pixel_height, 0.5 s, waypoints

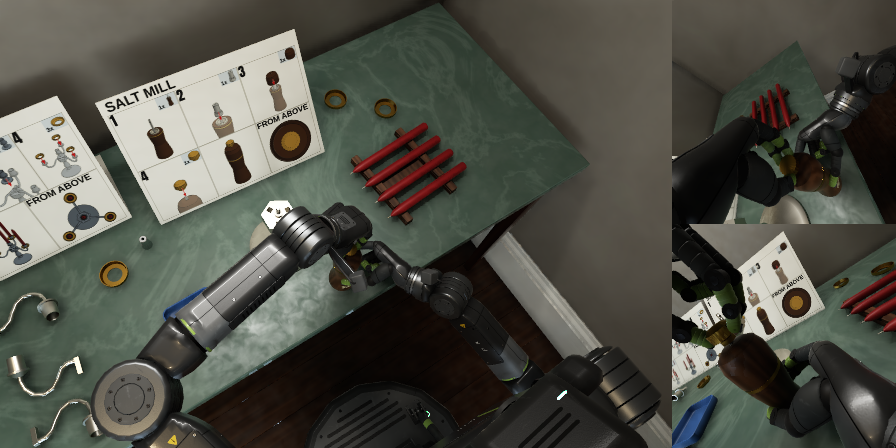R 75 993 351, -93 34 -17, -18 0 98, 38, tips 15 20 124, 24 72 125, 6 73 125, -10 43 56, -22 42 51. L 72 878 351, -1 100 0, -71 -1 -71, 16, tips 13 -32 123, 24 -65 125, 6 -62 124, -10 -40 62, -21 -39 56. Base. Camera 1055, 5 91 41, 100 -6 0

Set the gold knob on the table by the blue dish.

R344268062500500500486t503534489i498481494m499484495r500499500l500500500 L348248177501391500485t505478492i498513496m500509497r500499495l500499497 B500500500
